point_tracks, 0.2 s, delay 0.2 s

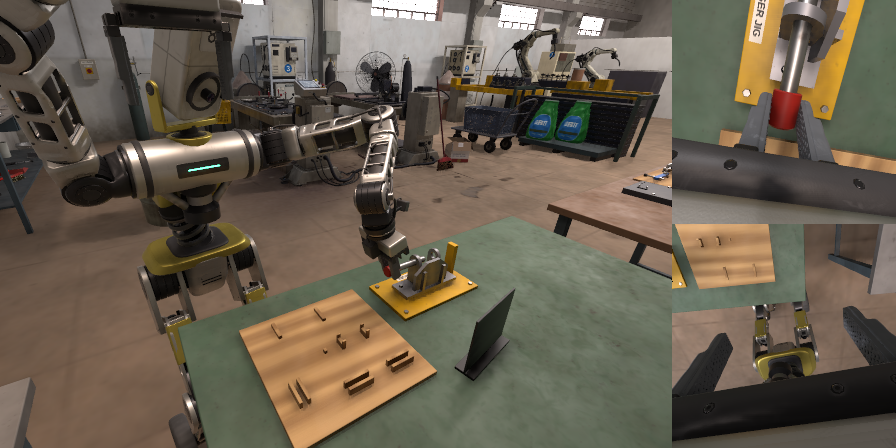R -203 -174 447, -1 90 44, -78 27 -57, 110. L 129 108 794, 28 77 58, 52 39 -76, 25. Base. Camera 534, 2 -90 -44
0: (162.8, -18.5, 0.394)
1: (228.9, 89.3, 0.484)
2: (126.4, 93.8, 0.410)
10: (379.9, 230.5, 0.724)
11: (396.3, 274.0, 0.776)
12: (384.0, 264.6, 0.811)
base: (0.000, 0.000, 0.000)

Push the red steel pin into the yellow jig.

0: (162.8, -18.6, 0.395)
1: (228.9, 89.3, 0.484)
2: (126.4, 93.7, 0.411)
10: (387.6, 227.9, 0.734)
11: (399.8, 268.3, 0.796)
12: (394.3, 264.2, 0.811)
